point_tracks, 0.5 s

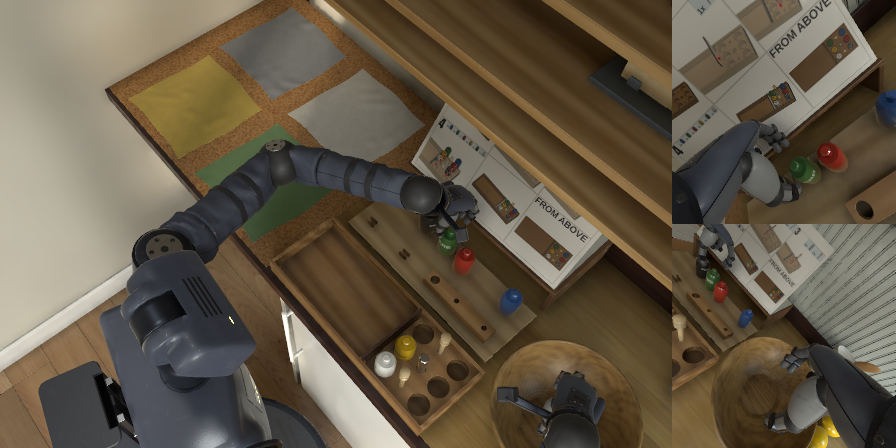R 370 314 1123, 0 50 87, 56 -72 42, 69, tips 15 5 124, 24 89 125, 6 89 126, -10 40 66, -21 39 59. L 250 2 1406, 0 50 86, -82 50 -29, 55, tips 15 -12 124, 24 -82 125, 6 -82 125, -10 -40 66, -22 -39 60. Base. Camera 1332, 0 -50 -87
0: (574.1, 386.9, 1.019)
1: (540.6, 429.2, 1.105)
2: (562.7, 385.4, 1.142)
3: (0.015, 0.005, 0.124)
4: (0.024, 0.089, 0.125)
5: (0.006, 0.089, 0.126)
6: (-0.010, 0.040, 0.066)
7: (-0.021, 0.039, 0.059)
10: (461.2, 193.4, 1.302)
11: (438.5, 232.7, 1.395)
12: (465.1, 215.2, 1.416)
13: (0.015, -0.012, 0.124)
14: (0.024, -0.082, 0.125)
15: (0.006, -0.082, 0.125)
16: (-0.010, -0.040, 0.066)
17: (-0.022, -0.039, 0.060)
base: (0.000, 0.000, 0.000)

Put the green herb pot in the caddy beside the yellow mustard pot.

0: (574.1, 387.0, 1.019)
1: (540.6, 429.4, 1.105)
2: (562.8, 385.5, 1.142)
4: (0.024, 0.088, 0.125)
6: (-0.010, 0.040, 0.065)
10: (460.9, 194.6, 1.307)
11: (438.3, 233.7, 1.399)
12: (465.0, 216.3, 1.421)
13: (0.015, -0.013, 0.124)
15: (0.006, -0.081, 0.125)
17: (-0.021, -0.039, 0.059)
